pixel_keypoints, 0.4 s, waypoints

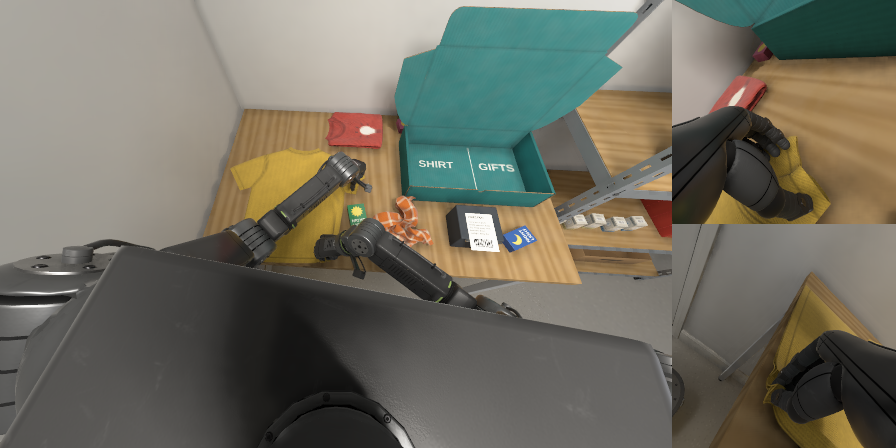R -27 102 670, 0 40 92, -99 -11 5, 0, tips 12 37 102, 16 48 105, 3 47 105, -10 42 103, -23 43 92. L 71 -146 768, 1 39 92, -44 83 -35, 49, tips 13 -9 105, 18 -70 105, 3 -71 105, -10 -71 103, -23 -73 92. Base. Camera 1467, 0 -41 -91

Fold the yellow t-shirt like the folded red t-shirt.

R488530502493550502487549502t505524487i501482492m501492496r500500500l500500500 L523403508516447509523427505t500500500i500499500m500500500r500499500
